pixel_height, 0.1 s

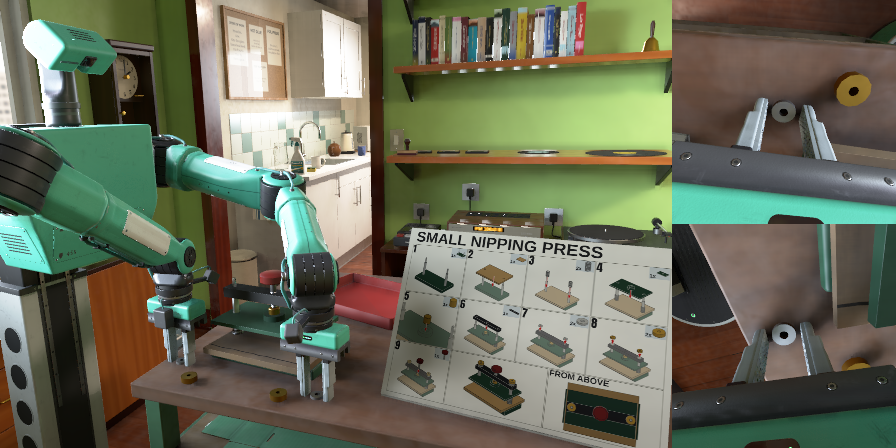R -322 471 996, 0 100 0, 88 0 -47, 34. L -47 471 850, 0 100 0, -88 0 47, 34. Base. Camera 483, -1 21 98, 100 3 0

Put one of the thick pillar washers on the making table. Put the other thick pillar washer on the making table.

R181356013500500500500 L316389013500500500501 B500500500
